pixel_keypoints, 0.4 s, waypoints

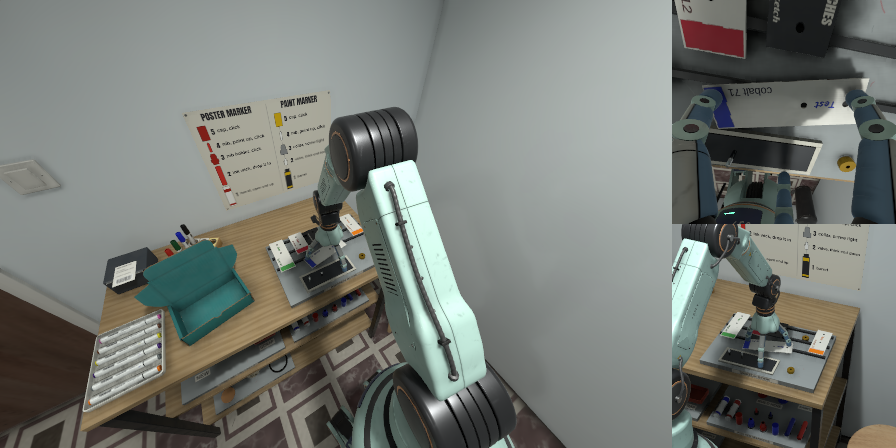R -22 113 834, 1 73 69, 99 -12 11, 142, tips 0 -82 146, 71 41 147, -71 41 147. Base. Camera 713, 0 -71 -70

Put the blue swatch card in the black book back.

R494510500474554485514534515t500499500i499499500m500500500
